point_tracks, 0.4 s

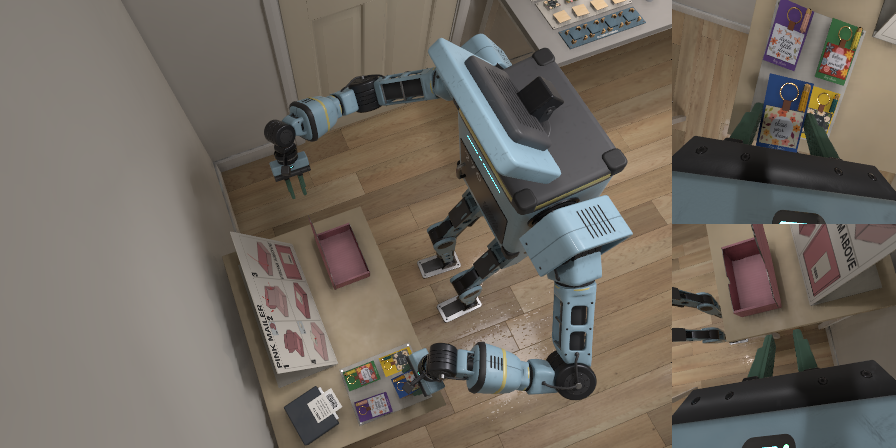R -117 -98 1565, 21 77 60, -94 33 -9, 26. L 215 444 1421, -24 50 83, -40 -83 38, 57. Base. Camera 1576, -5 -38 -92
0: (287.0, 158.8, 1.493)
1: (304.4, 189.2, 1.567)
2: (290.4, 193.9, 1.562)
10: (427.8, 368.9, 1.321)
11: (404.7, 367.1, 1.436)
12: (417.2, 393.0, 1.406)
base: (0.000, 0.000, 0.000)

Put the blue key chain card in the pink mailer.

0: (287.0, 158.7, 1.493)
1: (304.4, 189.1, 1.567)
2: (290.4, 193.9, 1.563)
10: (419.0, 337.2, 1.337)
11: (397.1, 338.5, 1.450)
12: (408.0, 361.8, 1.423)
